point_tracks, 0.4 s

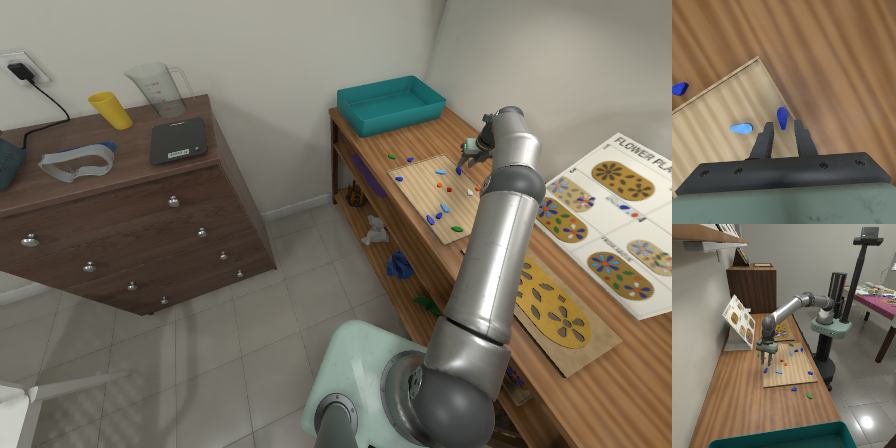R 500 -231 864, 1 31 95, 100 5 -3, 29. Base. Camera 640, 0 -57 -82
0: (483.8, 142.9, 0.750)
1: (458.2, 162.8, 0.865)
2: (471.1, 163.4, 0.863)
base: (0.000, 0.000, 0.000)

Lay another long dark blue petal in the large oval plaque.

0: (477.8, 144.6, 0.778)
1: (454.0, 162.9, 0.894)
2: (466.6, 163.5, 0.891)
